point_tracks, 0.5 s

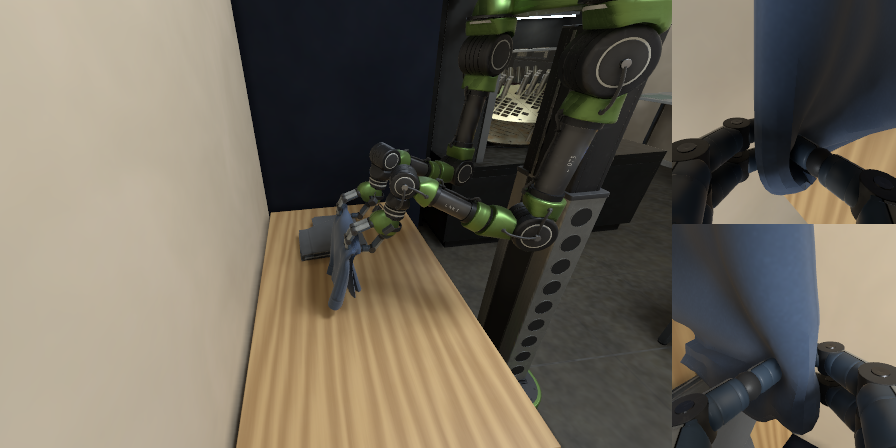R 24 -35 1038, -78 58 24, -62 -64 -45, 6, tips 0 -9 142, 12 13 146, -12 13 146. L 45 65 869, -78 58 25, 62 64 45, 5, tips 0 9 141, 12 -14 146, -12 -13 145. Base. Camera 761, -4 -86 -51
0: (370.2, 191.5, 1.009)
1: (344.2, 215.3, 1.043)
2: (339.6, 210.4, 1.032)
3: (0.000, -0.009, 0.142)
4: (0.012, 0.013, 0.146)
5: (-0.012, 0.013, 0.146)
10: (385.1, 221.4, 0.840)
11: (353.4, 248.5, 0.875)
12: (348.2, 243.1, 0.864)
13: (0.000, 0.009, 0.141)
14: (0.012, -0.014, 0.146)
15: (-0.012, -0.013, 0.145)
base: (0.000, 0.000, 0.000)

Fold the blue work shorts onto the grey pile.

0: (370.3, 184.2, 0.996)
1: (343.5, 208.0, 1.029)
2: (339.9, 204.0, 1.020)
3: (0.000, 0.005, 0.135)
4: (0.012, -0.002, 0.140)
5: (-0.012, -0.001, 0.139)
10: (385.5, 213.2, 0.826)
11: (352.8, 240.4, 0.860)
12: (348.5, 236.0, 0.851)
13: (0.000, -0.004, 0.135)
14: (0.012, 0.001, 0.140)
15: (-0.012, 0.000, 0.140)
